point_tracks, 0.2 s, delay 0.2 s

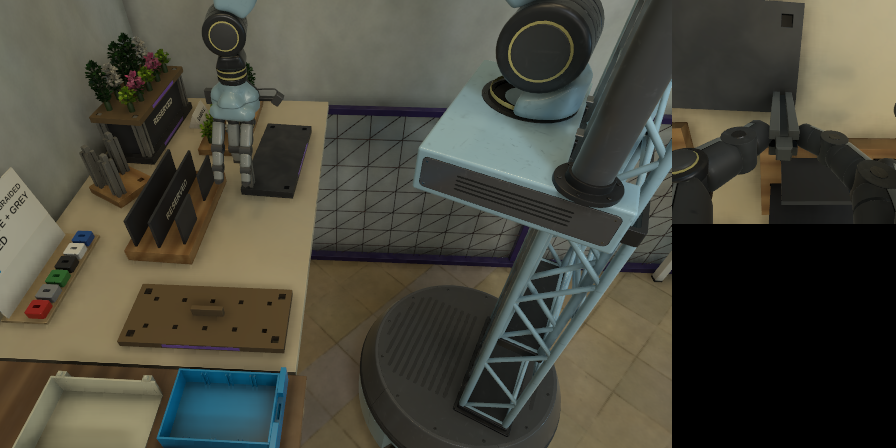R -214 -168 1029, -2 73 68, -11 68 -73, 17, tips 0 -22 175, 30 99 175, 0 18 178, -30 99 175. Base. Camera 1521, 0 -71 -70
0: (235.8, 103.5, 0.947)
1: (244.9, 146.3, 1.042)
2: (240.8, 155.2, 1.015)
3: (0.000, -0.022, 0.175)
4: (0.030, 0.099, 0.175)
5: (0.000, 0.018, 0.178)
6: (-0.030, 0.099, 0.175)
base: (0.000, 0.000, 0.000)

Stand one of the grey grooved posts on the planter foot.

0: (236.0, 103.2, 0.946)
1: (244.6, 147.0, 1.038)
2: (241.4, 154.0, 1.017)
3: (0.000, -0.021, 0.175)
5: (0.000, 0.016, 0.177)
